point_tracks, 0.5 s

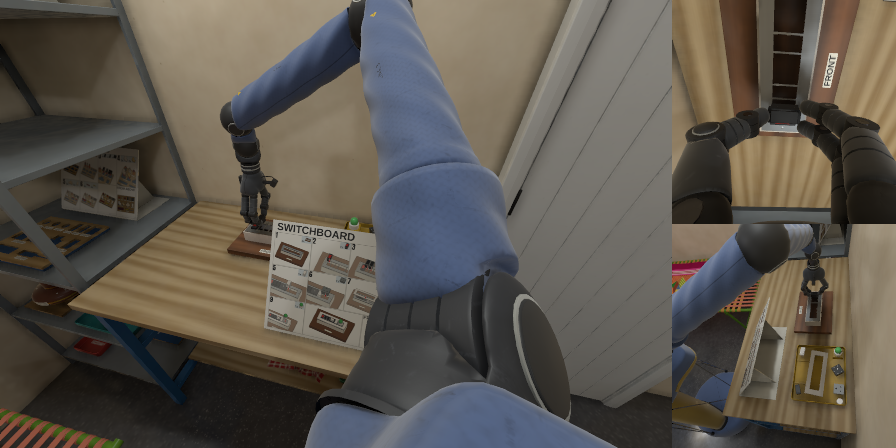R -279 -30 938, -2 81 59, -24 56 -79, 38, tips 0 -31 176, 15 30 178, -15 30 178. Head -58 36. Camera 648, 0 -81 -59
0: (253.3, 185.4, 0.868)
1: (262.4, 210.6, 0.961)
2: (254.9, 219.1, 0.915)
3: (0.000, -0.031, 0.176)
4: (0.015, 0.030, 0.178)
5: (-0.015, 0.030, 0.178)
head: (-1.004, 0.625)

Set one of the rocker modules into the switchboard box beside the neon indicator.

0: (253.8, 188.9, 0.877)
1: (262.3, 214.6, 0.964)
2: (256.8, 221.0, 0.930)
3: (0.000, -0.014, 0.171)
4: (0.015, 0.018, 0.175)
5: (-0.015, 0.016, 0.174)
head: (-1.002, 0.625)
